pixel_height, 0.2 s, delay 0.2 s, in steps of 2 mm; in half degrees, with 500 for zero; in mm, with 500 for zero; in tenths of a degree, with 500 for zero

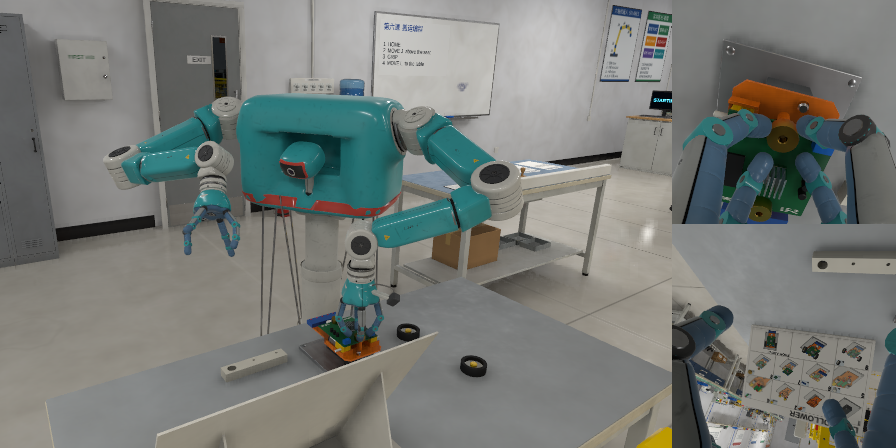R -266 380 1028, 6 79 -61, 95 -23 -20, 96, tips 0 -55 123, 96 0 109, 0 55 123, -93 0 112. L 63 553 981, 1 100 1, 6 1 -100, 29, tips 0 22 123, 21 0 123, 0 -21 123, -22 0 124. Base. Camera 1498, 1 30 95, 100 -2 0

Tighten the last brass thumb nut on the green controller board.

R210246559500500500501t500500500i499500500m500501500r496500496 L358332469500500500501t500500500i500500499m500500500r499500500
